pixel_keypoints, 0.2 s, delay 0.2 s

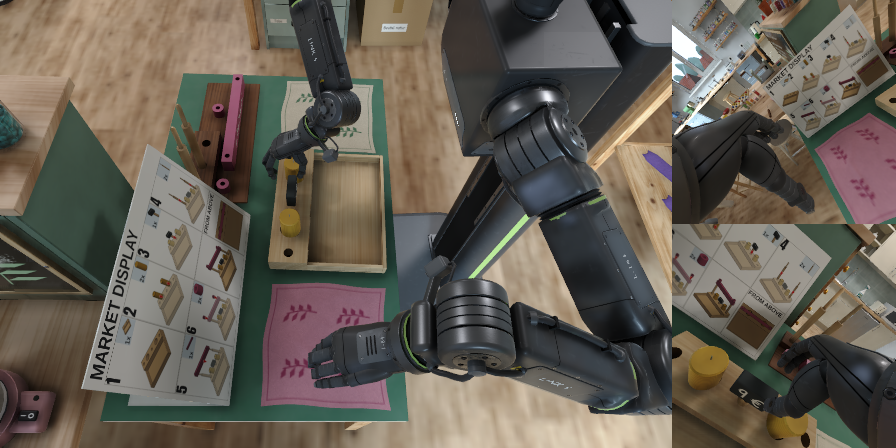R -107 -110 908, -7 57 82, -100 -6 -5, 43, tips 12 11 105, 20 66 106, 5 66 106, -9 35 50, -19 34 46. L 24 169 545, -4 47 88, 100 -4 6, 81, tips 13 10 103, 18 -89 104, 3 -90 105, -11 -90 102, -24 -88 86. Base. Camera 1644, 4 -47 -88

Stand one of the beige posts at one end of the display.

R436288555452371517422368517t500497500i500503500m500503500r500499504l501499504 L526658500 B500500500
